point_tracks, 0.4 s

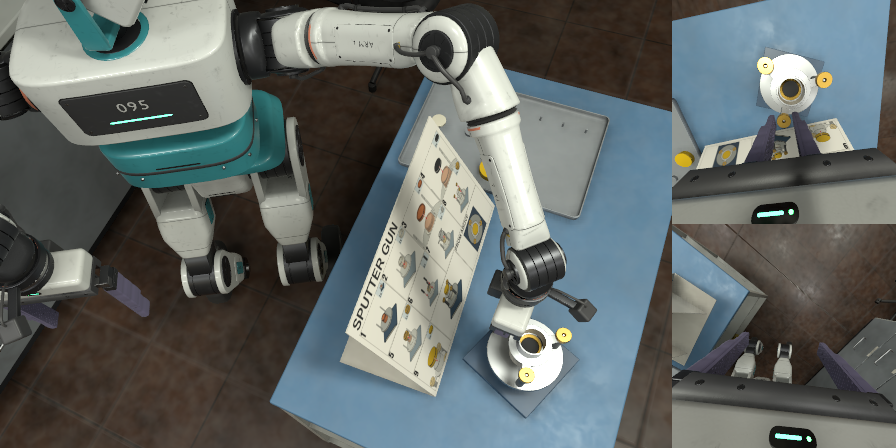R -349 129 844, 12 43 89, -99 13 6, 128. L 292 164 994, 11 44 89, -44 83 -35, 31. Base. Camera 1127, -12 -43 -89
0: (49.6, 283.2, 0.737)
1: (144.5, 305.1, 0.840)
2: (46.7, 317.6, 0.849)
10: (517.0, 296.2, 0.887)
11: (500.4, 332.2, 0.985)
12: (510.4, 305.8, 1.003)
base: (0.000, 0.000, 0.000)

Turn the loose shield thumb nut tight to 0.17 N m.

0: (49.5, 283.3, 0.737)
1: (144.5, 305.1, 0.840)
2: (46.6, 317.6, 0.849)
10: (516.9, 296.5, 0.886)
11: (514.4, 331.3, 0.983)
12: (496.7, 306.2, 1.005)
